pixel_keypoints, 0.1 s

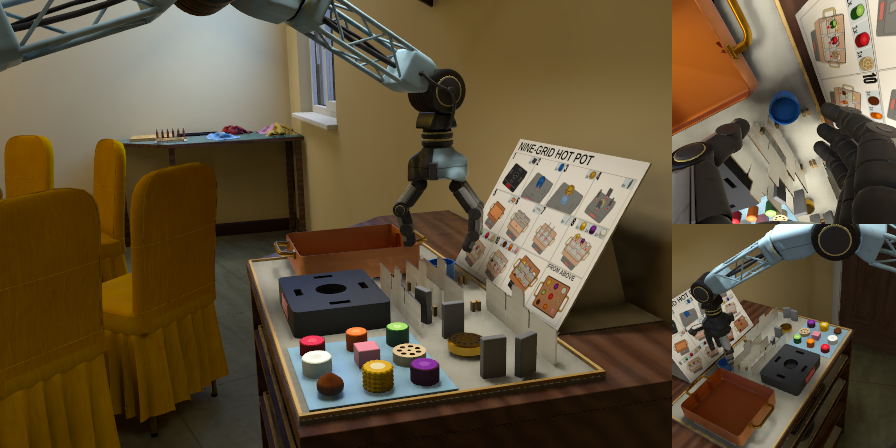R 201 25 1285, 6 98 21, 96 1 -29, 92, tips 0 -59 176, 30 56 178, 0 56 178, -30 56 178. Camera 424, -4 -97 -23

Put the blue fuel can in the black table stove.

R601426505573516507634518505t500500500i500500500m500500500r500500500
